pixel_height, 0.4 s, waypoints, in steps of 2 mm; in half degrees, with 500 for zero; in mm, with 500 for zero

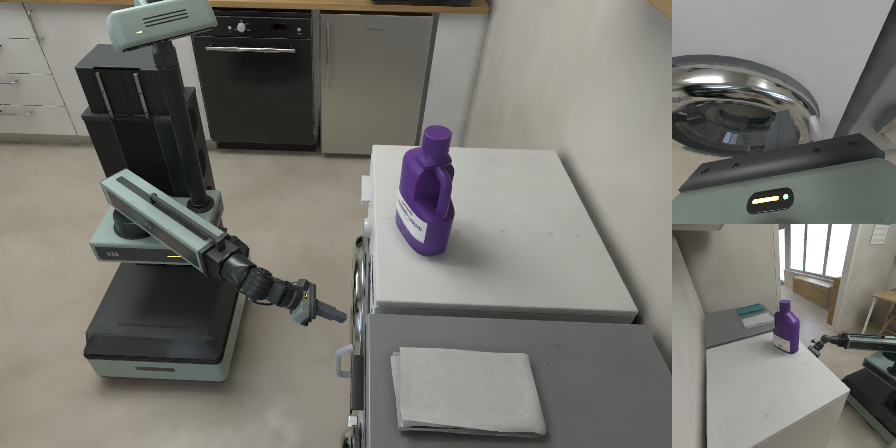R 24 1074 785, 82 57 3, 3 0 -100, 0. Camera 1656, 1 68 73, 100 -1 0

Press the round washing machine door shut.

R341316291500500500500
